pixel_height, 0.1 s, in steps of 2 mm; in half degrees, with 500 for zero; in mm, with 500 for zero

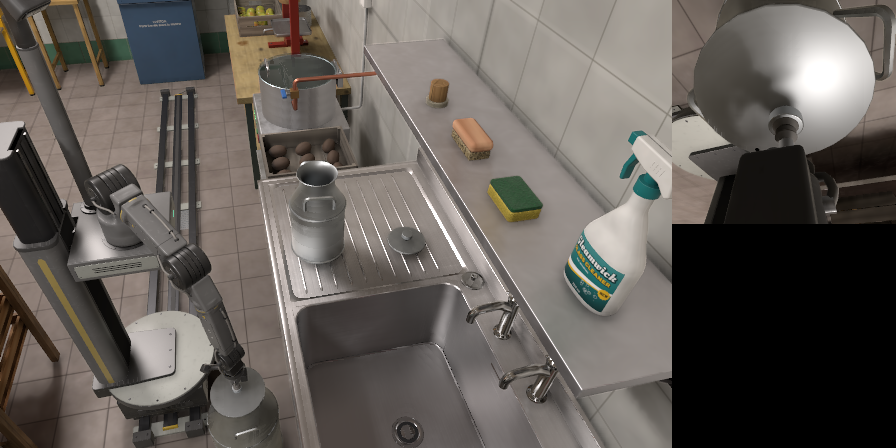R -305 1520 820, 0 100 0, 17 0 -99, 40. Camera 1992, 1 68 73, 100 -2 0

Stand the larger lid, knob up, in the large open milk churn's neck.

R236385239500500500500
